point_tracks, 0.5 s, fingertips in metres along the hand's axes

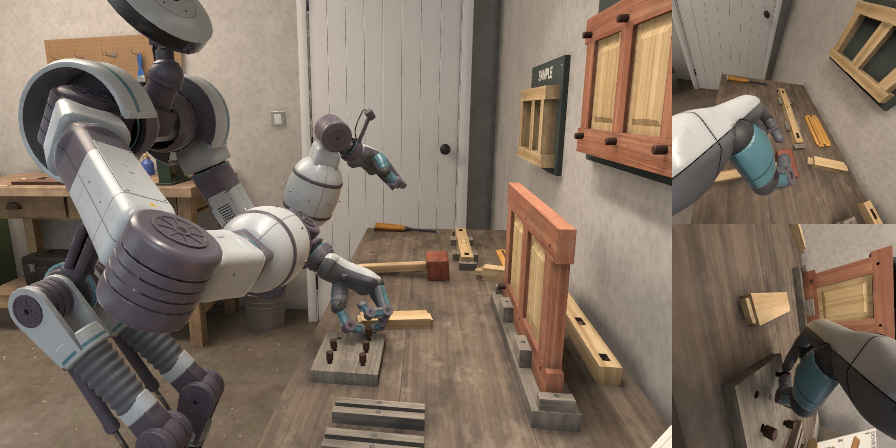R 68 215 977, 23 87 -43, 94 -8 33, 0, tips 24 42 133, 27 70 136, 8 54 92. L 185 -96 1349, 71 70 -11, -20 4 -98, 12, tips 24 -35 133, 26 -81 136, 9 -54 93. Base. Camera 466, -2 -98 -22
0: (354.4, 276.1, 1.028)
1: (364.7, 332.9, 0.973)
2: (374.0, 331.4, 0.980)
3 thumb: (0.024, 0.042, 0.133)
4 index: (0.027, 0.070, 0.136)
5 middle: (0.008, 0.054, 0.092)
10: (371.7, 157.2, 1.362)
11: (402.9, 187.4, 1.333)
12: (403.6, 187.7, 1.364)
13 thumb: (0.024, -0.035, 0.133)
14 index: (0.026, -0.081, 0.136)
15 middle: (0.009, -0.054, 0.093)
base: (0.000, 0.000, 0.000)

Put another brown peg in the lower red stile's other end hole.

0: (354.1, 257.4, 1.020)
1: (364.4, 313.7, 0.965)
2: (373.8, 312.2, 0.971)
3 thumb: (0.024, 0.049, 0.131)
4 index: (0.028, 0.063, 0.132)
5 middle: (0.009, 0.053, 0.084)
10: (371.6, 157.2, 1.362)
11: (402.8, 187.3, 1.333)
12: (403.5, 187.6, 1.364)
13 thumb: (0.025, -0.036, 0.133)
15 middle: (0.009, -0.054, 0.092)
